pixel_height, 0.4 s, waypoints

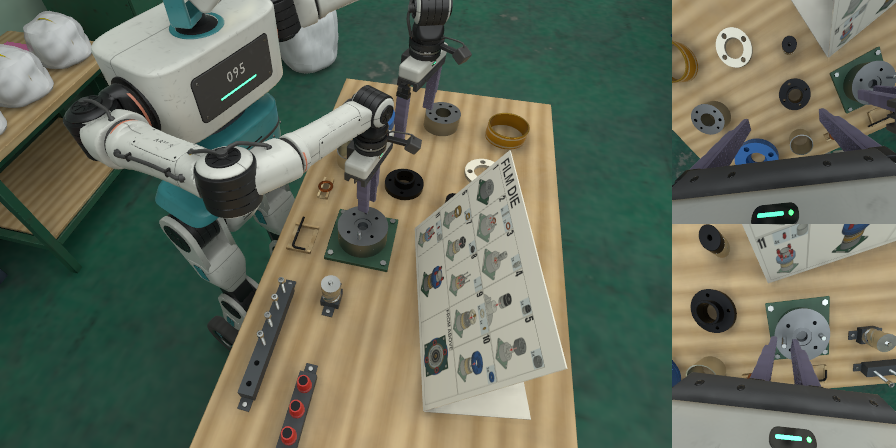R 52 723 625, 0 100 0, -49 0 -87, 26. L 169 634 803, 0 100 0, -58 0 -82, 128. Base. Camera 824, -2 79 61, 100 3 0

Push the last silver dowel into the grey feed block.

R366196116500500500500 L413118188
